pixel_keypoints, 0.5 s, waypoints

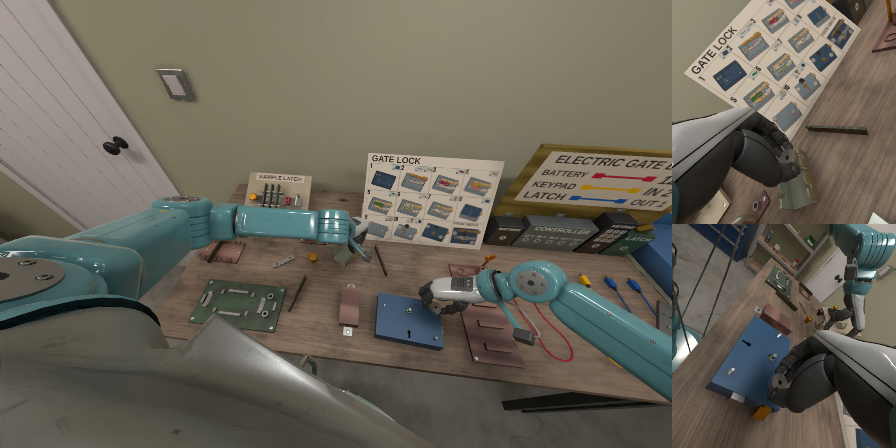R 245 205 551, 0 66 75, -91 -30 27, 19, tips 15 29 124, 21 63 125, 4 61 125. L 61 64 669, 2 63 77, -48 68 -55, 19, tips 15 -30 124, 21 -64 125, 3 -64 125. Base. Camera 620, 0 -67 -75

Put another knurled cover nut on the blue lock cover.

R625635402608664426597662411t502522493i500486496m501492497 L546545354537586380542576369t502478493i499514496m501508497
